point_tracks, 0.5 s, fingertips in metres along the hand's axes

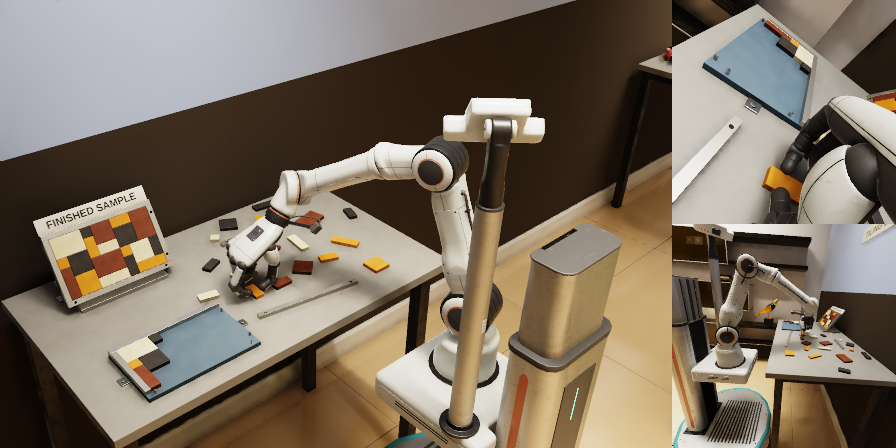R -208 177 1886, -5 86 50, -80 26 -54, 9, tips 24 44 155, 26 84 157, 9 64 89, -14 60 80, -31 59 72. Base. Camera 1982, 2 -86 -52
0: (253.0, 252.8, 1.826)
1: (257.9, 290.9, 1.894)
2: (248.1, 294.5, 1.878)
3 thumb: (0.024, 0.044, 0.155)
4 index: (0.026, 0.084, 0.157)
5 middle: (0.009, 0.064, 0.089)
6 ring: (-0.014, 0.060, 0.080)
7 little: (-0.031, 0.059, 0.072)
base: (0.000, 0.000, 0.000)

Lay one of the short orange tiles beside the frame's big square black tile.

0: (236.7, 245.9, 1.763)
1: (238.8, 287.1, 1.825)
2: (231.8, 289.4, 1.814)
3 thumb: (0.025, 0.055, 0.150)
4 index: (0.027, 0.074, 0.152)
6 ring: (-0.014, 0.062, 0.079)
